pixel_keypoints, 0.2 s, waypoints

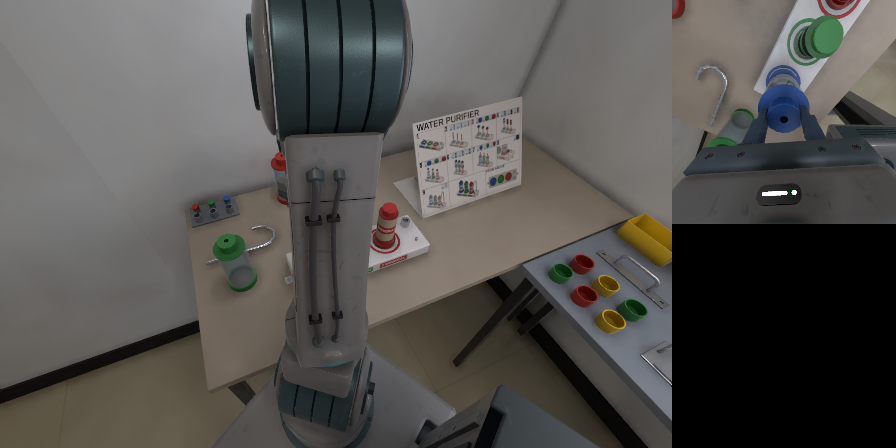R -64 -5 723, 0 67 75, 85 38 -35, 44. Base. Head -52 49. Camera 1609, 0 -66 -75

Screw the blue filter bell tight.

R466437501465484507477507494 B500500500 E500500
